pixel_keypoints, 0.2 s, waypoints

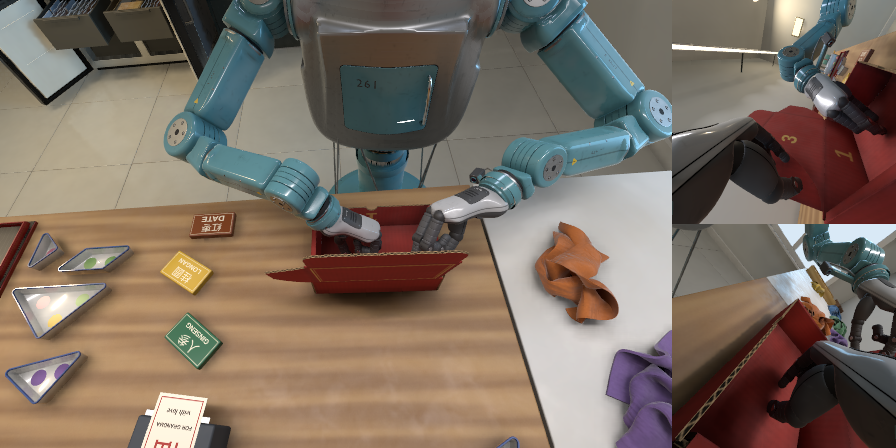R 47 63 686, 5 68 74, 100 2 -9, 11, tips 15 28 124, 15 65 124, 7 44 67. L 148 57 549, -34 89 30, 83 13 54, 15, tips 15 -26 124, 16 -69 126, 6 -44 74. Base. Camera 633, -7 -53 -84

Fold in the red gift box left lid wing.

R521491520512550519529551520t500498501i500500501m499500503 L625442510601546512583543509t500500500i499497500m500500500
